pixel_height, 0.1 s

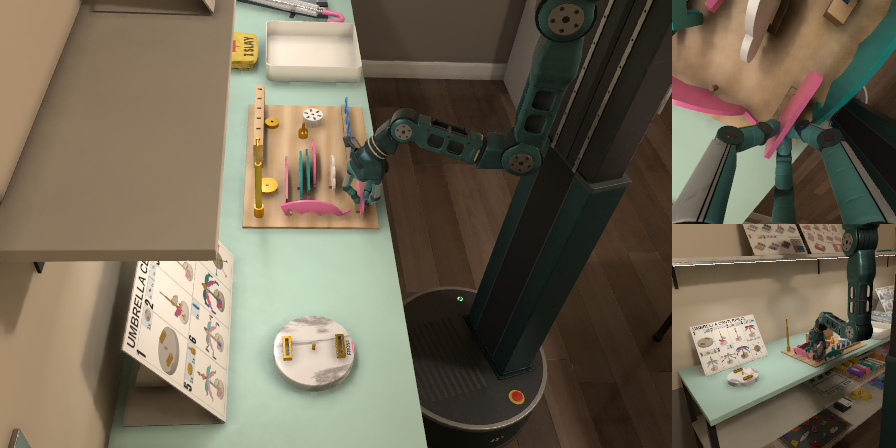R 151 1129 1170, 0 100 0, 100 0 6, 2, tips 0 -13 153, 6 4 152, -6 4 151. Base. Camera 1183, 5 72 69, 100 -7 0

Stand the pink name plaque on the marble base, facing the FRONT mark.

R363193068500500500499t500518491i485490489m516491489 B500500500
